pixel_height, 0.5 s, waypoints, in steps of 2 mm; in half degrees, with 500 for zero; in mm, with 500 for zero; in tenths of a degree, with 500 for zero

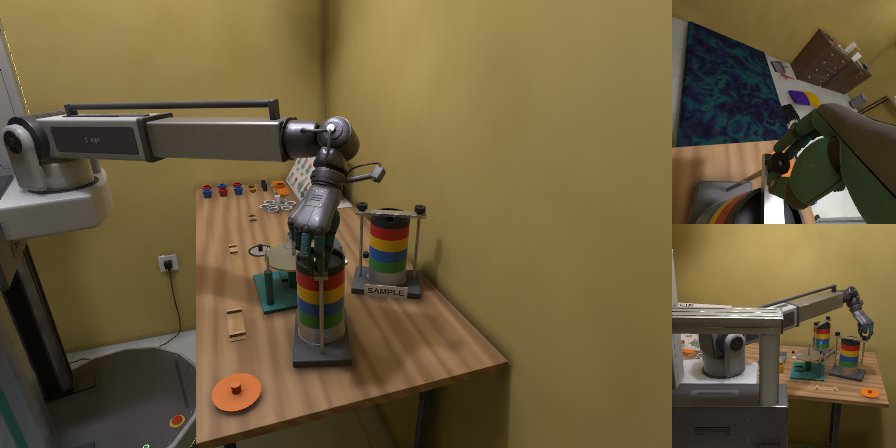R -26 358 640, 0 100 -1, -41 0 -91, 24, tips 15 29 122, 24 67 123, 6 69 123, -8 30 71, -17 30 61. Base. Camera 1376, 0 40 91, 100 0 0

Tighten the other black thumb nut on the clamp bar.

R320260509501463501507t500496500i500503500m500502500r499501503l500501505 B500500500
